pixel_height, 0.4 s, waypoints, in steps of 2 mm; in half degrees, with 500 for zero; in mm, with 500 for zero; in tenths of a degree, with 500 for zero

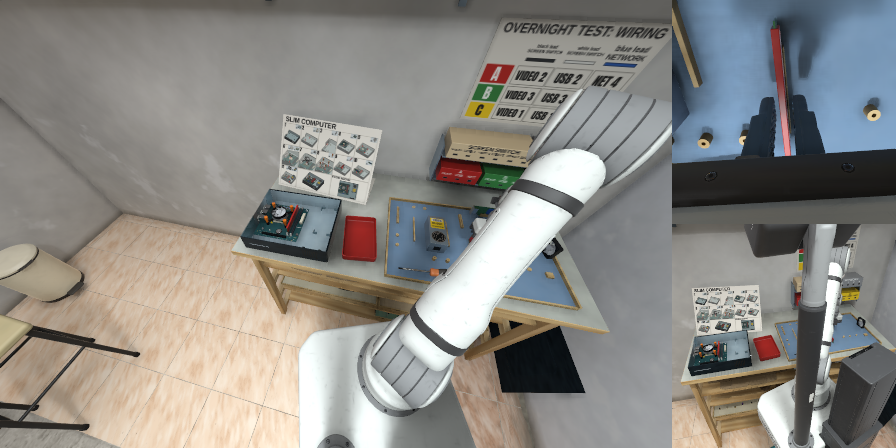R 484 638 430, 0 100 -1, 98 0 -19, 14. Base. Camera 1536, 0 76 64, 100 0 0

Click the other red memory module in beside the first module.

R476247448500501500486 B500500500
